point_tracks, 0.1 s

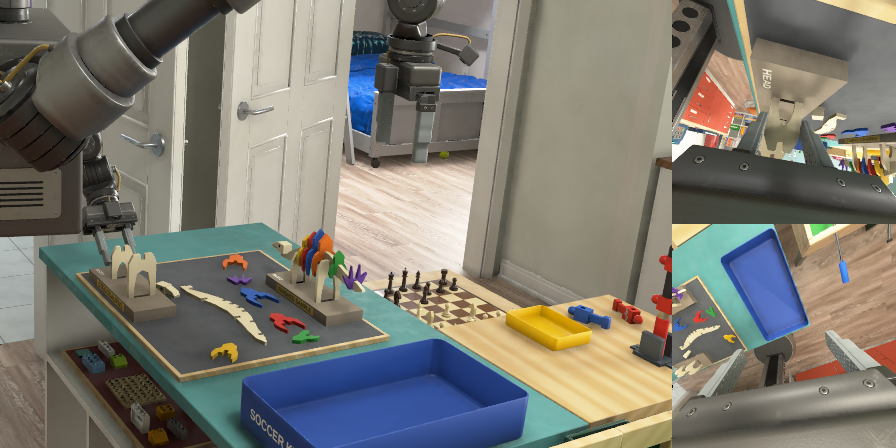R 93 -115 1419, -9 95 30, 37 31 -87, 110. L -456 71 2088, 34 86 -38, 84 -10 54, 46. Camera 1577, 9 -95 -30
0: (409.0, 59.2, 1.383)
1: (381.1, 132.1, 1.476)
2: (420.3, 154.1, 1.362)
10: (104.5, 208.1, 2.133)
11: (133.6, 254.8, 2.105)
12: (104.0, 258.4, 2.070)

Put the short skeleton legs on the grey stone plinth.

0: (409.1, 59.2, 1.383)
1: (381.3, 132.2, 1.476)
2: (420.4, 154.2, 1.363)
10: (104.5, 208.1, 2.133)
11: (136.8, 254.5, 2.109)
12: (100.7, 258.8, 2.066)
